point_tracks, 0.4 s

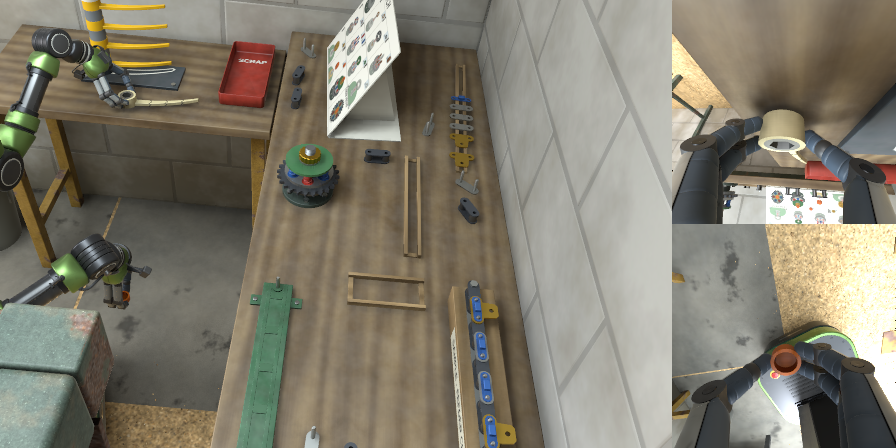R -513 172 1581, -8 69 72, -12 71 -69, 23, tips 0 -20 145, 12 19 146, -12 20 146. L -580 -353 1817, 53 68 50, 23 -69 69, 40, tips 0 28 145, 12 -30 146, -12 -29 146. Base. Camera 1894, 8 -69 -72
0: (114.2, 262.1, 1.495)
1: (125.1, 287.4, 1.596)
2: (119.0, 301.3, 1.567)
3: (0.000, -0.020, 0.145)
4: (0.012, 0.019, 0.146)
5: (-0.012, 0.020, 0.146)
10: (94.1, 60.4, 1.756)
11: (130.0, 89.3, 1.837)
12: (120.3, 101.3, 1.796)
13: (0.000, 0.028, 0.145)
14: (0.012, -0.030, 0.146)
15: (-0.012, -0.029, 0.146)
base: (0.000, 0.000, 0.000)

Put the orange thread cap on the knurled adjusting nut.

0: (114.1, 262.1, 1.495)
1: (124.0, 289.8, 1.591)
2: (120.0, 298.8, 1.572)
3: (0.000, -0.008, 0.141)
4: (0.012, 0.010, 0.142)
5: (-0.012, 0.008, 0.141)
10: (94.2, 62.8, 1.761)
11: (129.0, 92.9, 1.838)
12: (121.7, 102.0, 1.806)
13: (0.000, 0.004, 0.137)
14: (0.012, -0.014, 0.142)
15: (-0.012, -0.005, 0.138)
